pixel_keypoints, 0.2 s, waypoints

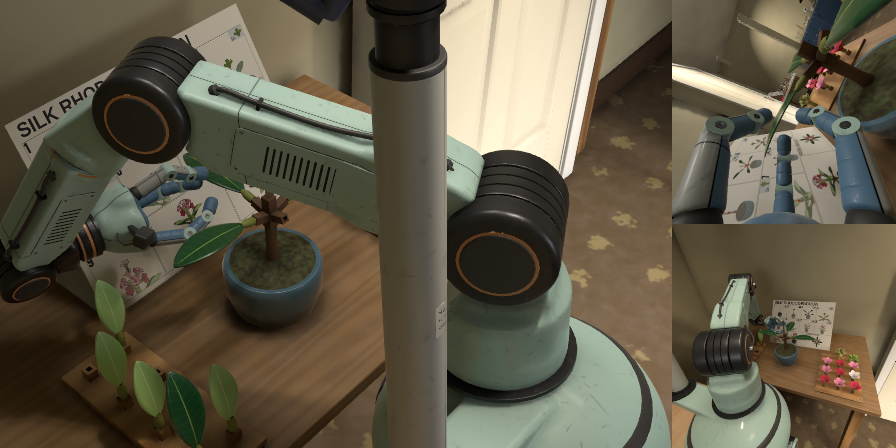R -183 -48 1320, 83 -39 39, -5 66 75, 32, tips 0 -24 147, 21 12 146, -21 12 147. Base. Camera 1016, 0 -75 -66

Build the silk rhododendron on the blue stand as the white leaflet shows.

R267492486353431490352466488t500501500i499500500m501499500 B500500500
